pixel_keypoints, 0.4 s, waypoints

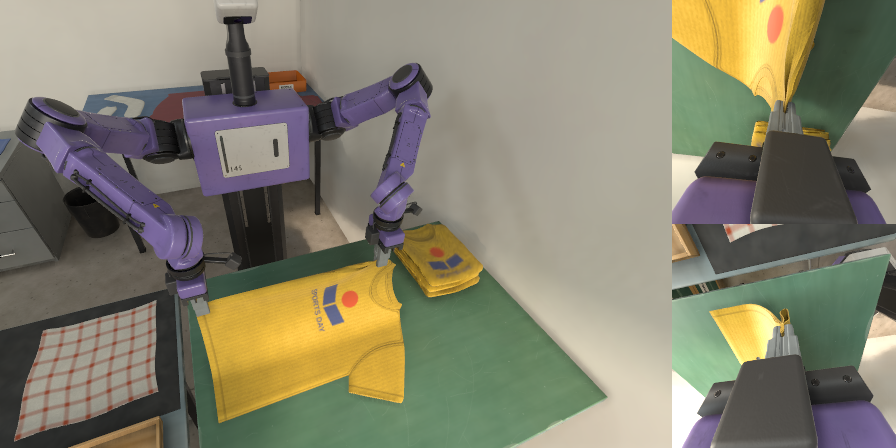R -293 183 760, -4 77 64, -37 -61 71, 4. L 114 92 890, -4 77 64, -36 -61 71, 4. Base. Camera 789, 4 -76 -64

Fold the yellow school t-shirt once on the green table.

R348540467362605474362596468 L550475473542528473545535478 B500500500
